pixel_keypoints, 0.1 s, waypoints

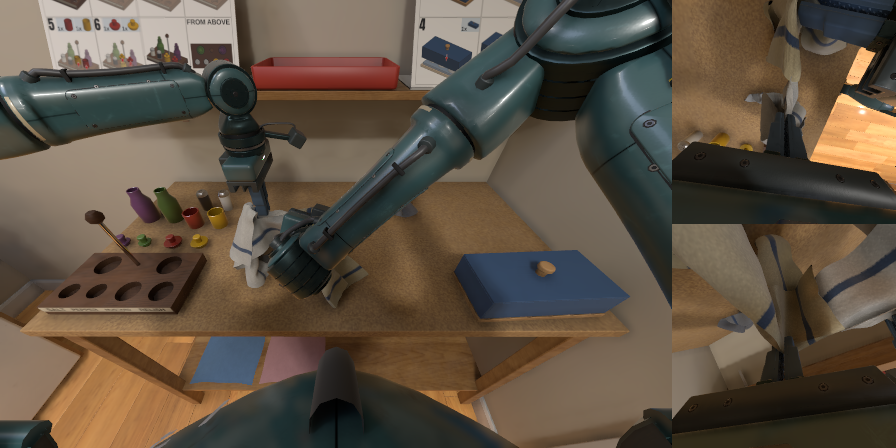R -23 -13 463, 9 -30 95, -96 -29 0, 4. L -147 -33 450, 1 74 67, -1 67 -74, 3. Base. Head 0 41. Camera 510, 0 -75 -66

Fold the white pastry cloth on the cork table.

R477520506493490504485484502 L411390501425479506427471496 B500500500 E498500
